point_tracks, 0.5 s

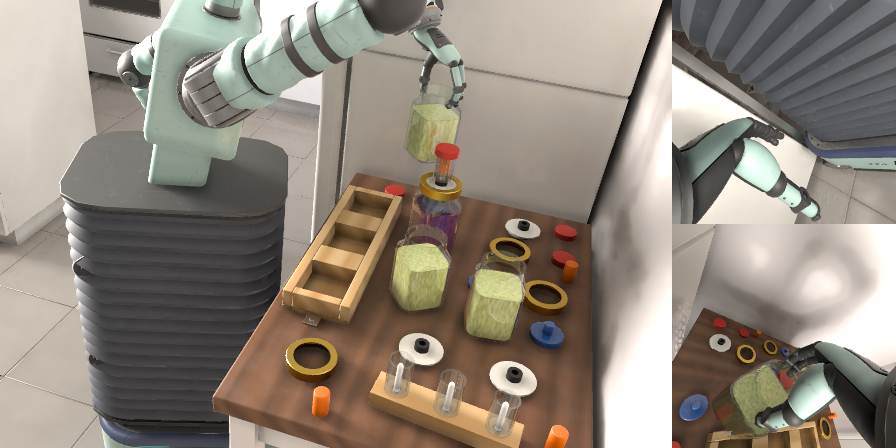R 182 -228 1176, -7 83 55, 62 48 -63, 59, tips 13 2 104, 18 74 105, 3 73 105. L -284 7 1788, -8 83 55, -68 -44 58, 81, tips 13 10 103, 18 -89 104, 3 -89 105. Base. Camera 1521, 8 -83 -55
0: (449.8, 25.7, 1.109)
1: (422.7, 85.6, 1.200)
2: (454.5, 101.4, 1.151)
3: (0.013, 0.002, 0.104)
4: (0.018, 0.074, 0.105)
5: (0.003, 0.073, 0.105)
10: (228.4, 187.0, 1.722)
11: (218.0, 217.5, 1.817)
12: (240.2, 234.3, 1.758)
13: (0.013, 0.010, 0.103)
14: (0.018, -0.089, 0.104)
15: (0.003, -0.089, 0.105)
base: (0.000, 0.000, 0.000)

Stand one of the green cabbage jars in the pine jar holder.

0: (406.8, 39.7, 1.107)
1: (393.1, 99.7, 1.199)
2: (402.5, 114.6, 1.147)
3: (0.014, 0.032, 0.101)
4: (0.017, 0.054, 0.103)
5: (0.003, 0.062, 0.103)
10: (228.4, 187.0, 1.722)
11: (218.0, 217.5, 1.817)
12: (240.1, 234.2, 1.758)
